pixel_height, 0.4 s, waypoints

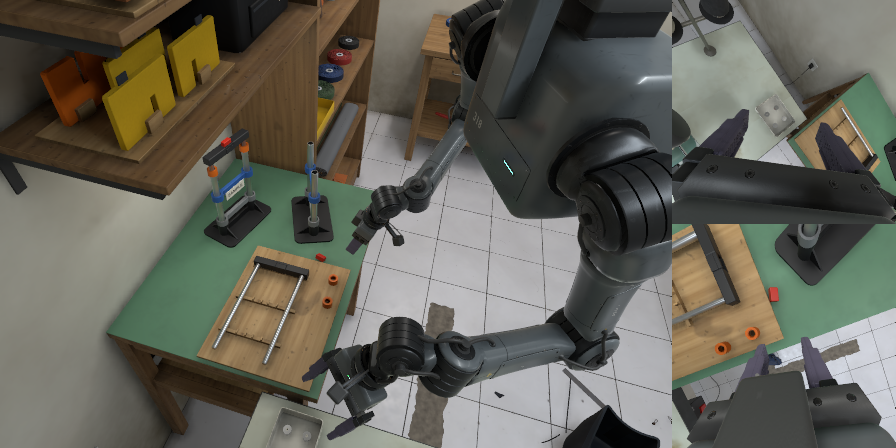R 106 958 835, -30 94 15, 46 0 89, 48. L 17 775 300, -53 84 -9, -45 -19 87, 94. Base. Camera 1088, 4 73 69, 100 -5 0

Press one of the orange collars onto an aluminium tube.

R345265085500475500500 L323402313500500500500 B500500500
